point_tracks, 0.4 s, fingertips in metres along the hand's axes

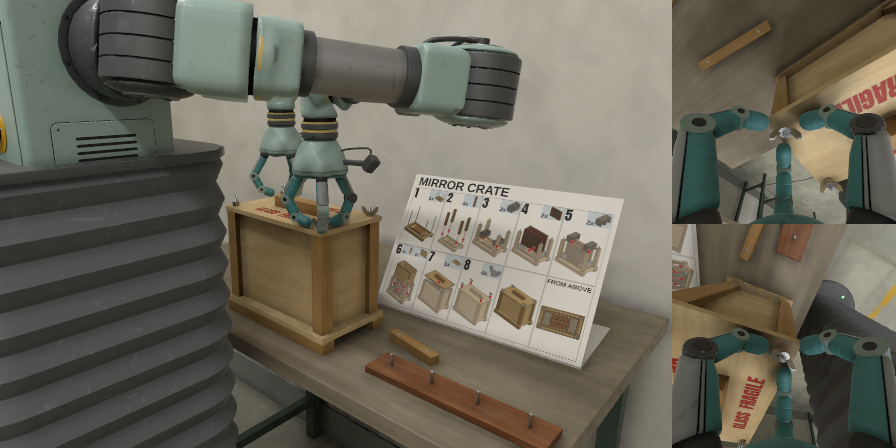R -26 7 872, 0 97 26, -82 15 -56, 37, tips 0 -27 133, 23 14 132, -23 13 132. L -115 -63 1129, 0 97 26, 67 19 -72, 37, tips 0 27 133, 23 -13 133, -23 -14 133. Base. Camera 1261, -1 -97 -26
0: (319.1, 156.3, 0.841)
1: (333.7, 224.8, 0.888)
2: (305.5, 230.0, 0.856)
3 thumb: (0.000, -0.027, 0.133)
4 index: (0.023, 0.014, 0.132)
5 middle: (-0.023, 0.013, 0.132)
10: (281.0, 139.0, 1.099)
11: (290.3, 196.4, 1.109)
12: (274.7, 192.4, 1.150)
13 thumb: (0.000, 0.027, 0.133)
14 index: (0.023, -0.013, 0.133)
15 middle: (-0.023, -0.014, 0.133)
base: (0.000, 0.000, 0.000)

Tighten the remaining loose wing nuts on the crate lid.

0: (319.6, 156.3, 0.839)
1: (320.1, 222.9, 0.899)
2: (320.5, 232.0, 0.844)
3 thumb: (0.000, -0.027, 0.132)
10: (280.3, 139.4, 1.096)
11: (295.3, 194.3, 1.132)
12: (268.9, 195.3, 1.123)
14 index: (0.023, -0.014, 0.133)
15 middle: (-0.023, -0.013, 0.133)
